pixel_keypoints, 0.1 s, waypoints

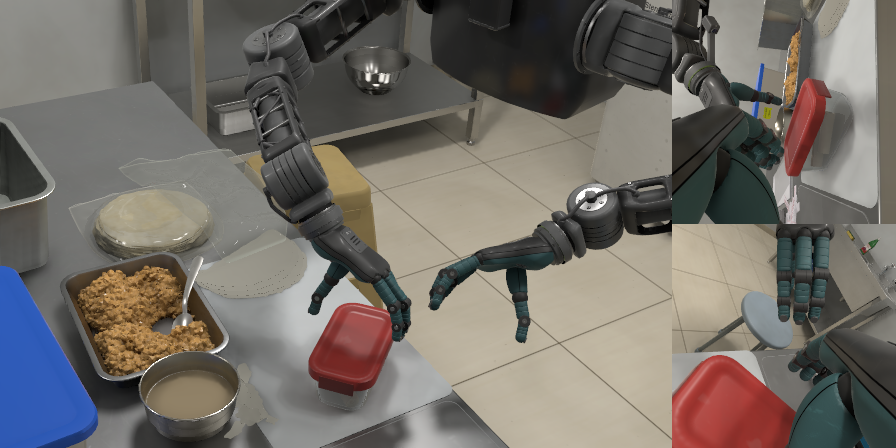R 31 134 1295, -8 94 32, 94 19 -30, 96, tips 15 -19 120, 21 112 120, 4 113 122, -12 113 119. L 199 135 1289, -36 92 -15, 93 35 -8, 96, tips 16 17 120, 21 -111 121, 4 -111 122, -12 -112 119. Camera 918, 5 -84 -54

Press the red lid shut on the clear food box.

R520510498485617506559640494t501500499i500501500m500500500r500500500 L653519529668651515590611519t500500500i500501500m500500500r500500500
